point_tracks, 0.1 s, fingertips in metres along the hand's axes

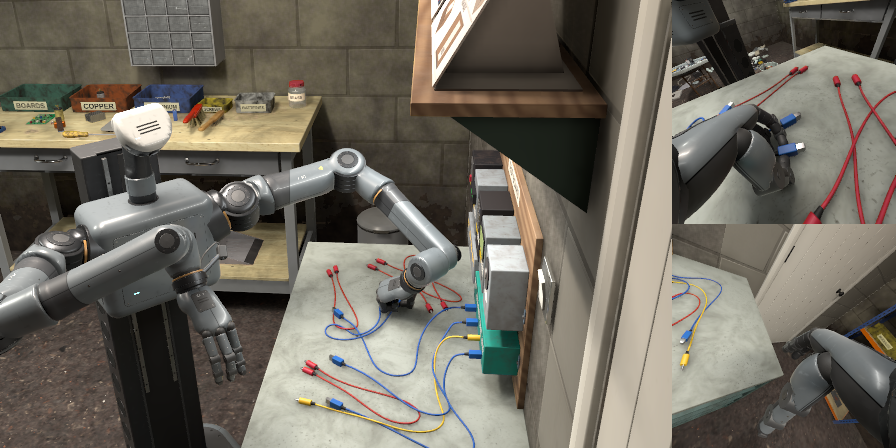R -215 245 1313, 3 89 45, 58 35 -74, 96, tips 17 -13 122, 29 106 123, 6 107 125, -18 107 121. L 159 211 1810, 22 65 72, 95 2 -31, 3, tips 17 -32 108, 25 -58 109, 6 -44 75, -13 -40 67. Base. Camera 1002, -3 -89 -45
0: (213.1, 299.8, 1.259)
1: (206.1, 339.4, 1.356)
2: (234.6, 369.7, 1.270)
3 thumb: (0.017, -0.013, 0.122)
4 index: (0.029, 0.106, 0.123)
5 middle: (0.006, 0.107, 0.125)
6 ring: (-0.018, 0.107, 0.121)
10: (389.1, 277.1, 1.723)
11: (401.0, 305.1, 1.806)
12: (392.5, 304.7, 1.813)
13 thumb: (0.017, -0.032, 0.108)
14 index: (0.025, -0.058, 0.109)
15 middle: (0.006, -0.044, 0.075)
16 ring: (-0.013, -0.040, 0.067)
base: (0.000, 0.000, 0.000)

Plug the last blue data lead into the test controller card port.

10: (389.1, 277.2, 1.723)
11: (400.6, 305.2, 1.807)
12: (393.0, 304.8, 1.813)
13 thumb: (0.019, -0.041, 0.102)
14 index: (0.024, -0.048, 0.103)
15 middle: (0.006, -0.044, 0.073)
16 ring: (-0.013, -0.040, 0.065)
